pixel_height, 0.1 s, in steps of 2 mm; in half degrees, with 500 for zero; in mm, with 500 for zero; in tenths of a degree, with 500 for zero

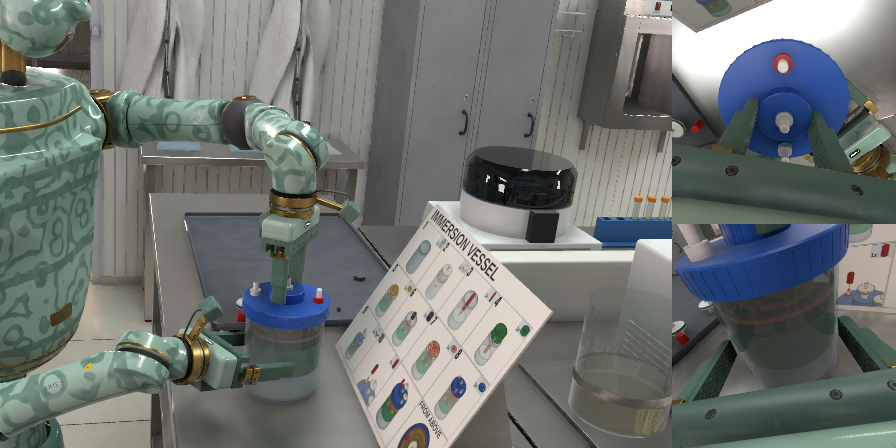R -62 578 1094, 71 23 67, 68 0 -73, 105. L -31 481 1122, 1 100 -1, -34 -1 -94, 51. Base. Camera 1522, 3 31 95, 100 -9 0

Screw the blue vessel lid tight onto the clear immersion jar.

R261353472500500500499 L286292517502558500490 B500500500
